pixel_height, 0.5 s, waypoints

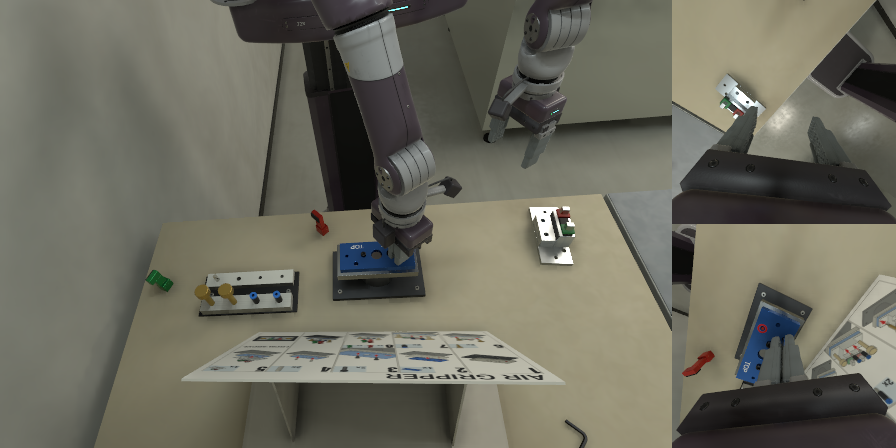R 50 614 367, -1 100 0, 58 0 -81, 6. L 266 529 527, 0 100 -1, -50 1 87, 72. Base. Camera 719, -8 81 58, 99 10 0

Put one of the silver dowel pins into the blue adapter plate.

R398254099500500500511 L512146190 B500500500
